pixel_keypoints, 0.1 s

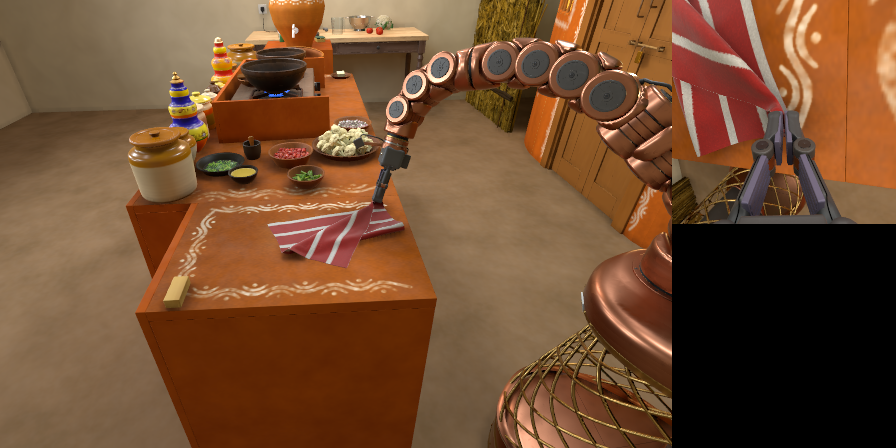R 112 -73 1041, -28 92 26, -1 -28 96, 2. Camera 1321, -2 -84 -55

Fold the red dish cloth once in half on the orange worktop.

R555393500542461487539455513
